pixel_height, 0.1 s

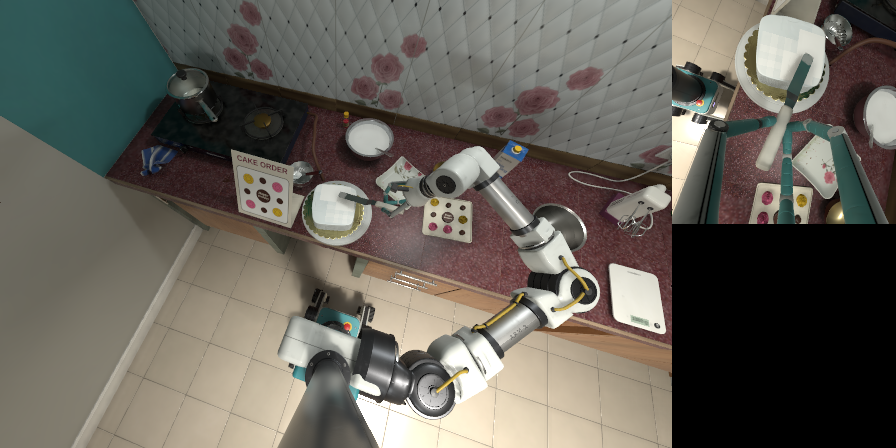R 167 751 362, -35 91 20, 47 -2 88, 11, tips 0 -19 199, 4 8 199, -3 8 198. Base. Camera 959, -1 93 36, 100 1 0

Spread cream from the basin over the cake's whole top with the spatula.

R381194215499534500563t500548477i452467464m547467464
